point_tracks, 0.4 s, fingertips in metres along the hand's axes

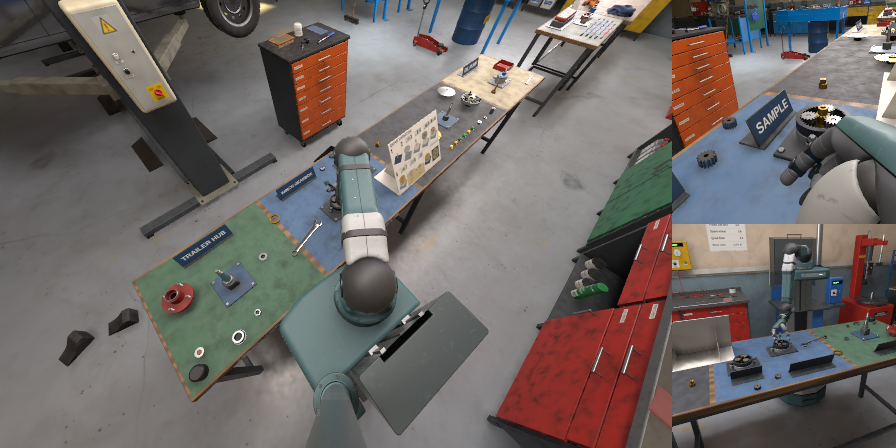R -15 -199 1168, -55 -1 84, 63 -66 40, 41, tips 15 8 124, 15 85 125, 7 44 74. Base. Camera 1850, 0 -52 -86
0: (345.6, 181.5, 1.068)
1: (328.3, 188.3, 1.156)
2: (335.8, 181.3, 1.180)
3 thumb: (0.015, 0.008, 0.124)
4 index: (0.015, 0.085, 0.125)
5 middle: (0.007, 0.044, 0.074)
base: (0.000, 0.000, 0.000)

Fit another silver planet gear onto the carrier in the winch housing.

0: (345.7, 181.6, 1.068)
1: (328.4, 188.4, 1.156)
2: (335.9, 181.4, 1.180)
3 thumb: (0.015, 0.008, 0.125)
base: (0.009, 0.000, -0.009)
